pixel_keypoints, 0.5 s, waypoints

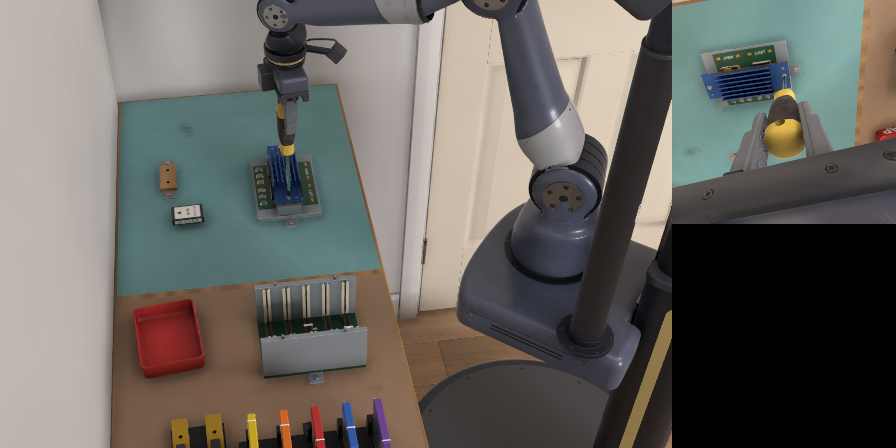R -82 -177 1673, -1 73 68, 29 66 -70, 31. Base. Camera 1245, 0 -72 -69

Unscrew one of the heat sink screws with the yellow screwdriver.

R449258498456342491446349506
